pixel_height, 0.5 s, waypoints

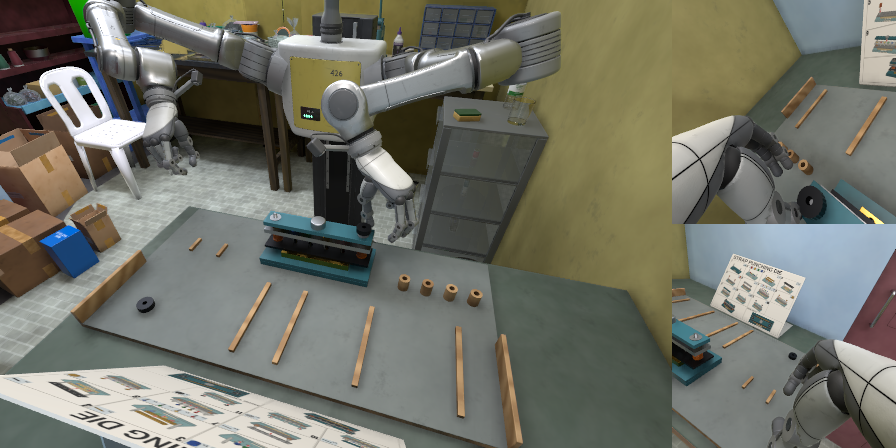R -329 364 646, 33 94 -9, -10 -6 -99, 16, tips 16 28 122, 17 74 124, 7 47 80, -11 44 71. L 96 387 472, 0 100 0, -80 0 61, 39, tips 14 -23 134, 25 -77 135, 7 -78 135, -11 -43 71. Base. Camera 517, 1 63 78, 100 -2 0

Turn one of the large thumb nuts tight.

R189168153i500500500m500500500r500500500 L381237130500500500495t501495500i500499500m500500500r500500499 B500500500
